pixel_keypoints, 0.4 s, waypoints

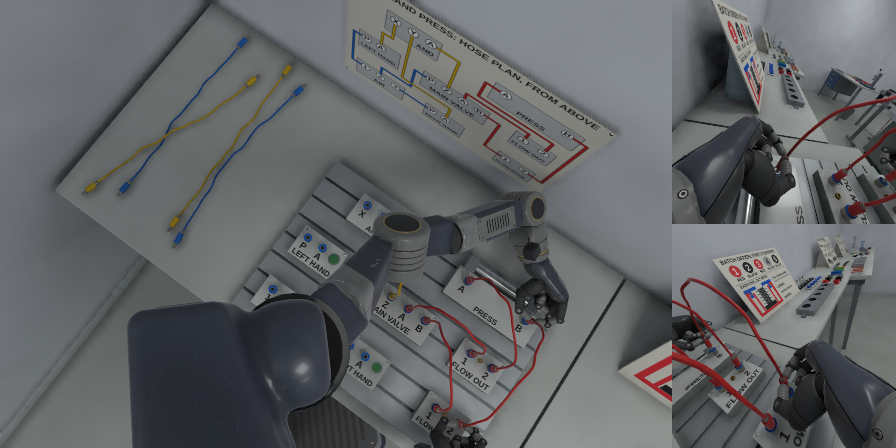R 242 383 1116, 27 -51 82, 93 36 -8, 2, tips 17 34 106, 19 58 108, 6 45 64, -10 43 56, -22 42 52. L 388 197 1146, -31 86 40, -92 -38 9, 2, tips 18 -34 107, 18 -57 108, 6 -45 63, -11 -43 56, -22 -42 51. Base. Camera 1237, 0 -20 -98

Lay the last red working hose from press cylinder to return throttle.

R616865504619792503627796504t501506498i501494497m500499500r500500500l500500500 L721576491688643504696647504t500495497i501505497m500500500r500500500l501500500 B500500500
